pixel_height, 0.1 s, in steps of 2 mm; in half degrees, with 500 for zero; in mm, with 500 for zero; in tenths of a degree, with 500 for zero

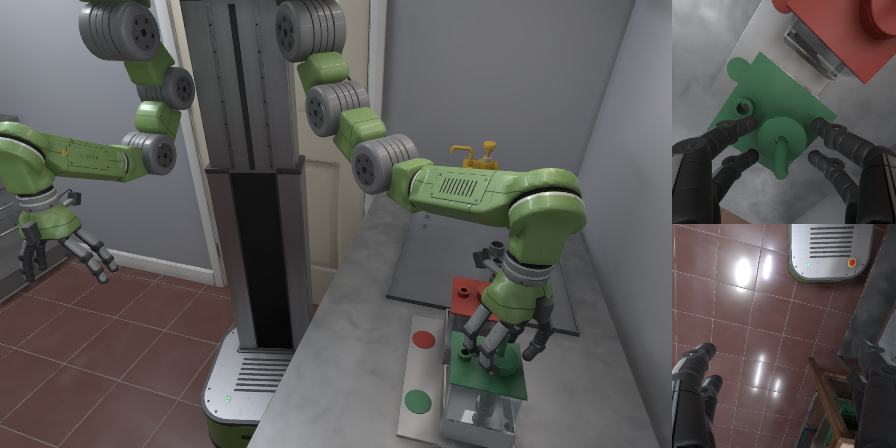R -530 482 627, 0 100 0, 100 0 -5, 126, tips 18 -74 147, 18 74 147, -18 74 147, -18 -74 147. L 249 484 420, 0 100 0, 93 0 37, 51, tips 19 33 146, 18 -33 146, -18 -33 146, -18 33 146. Base. Camera 1454, -1 52 86, 100 1 0

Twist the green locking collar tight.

R070270486500500500500 L500352482500458500499t500500500i500500500m500499500r500501500 B500500500
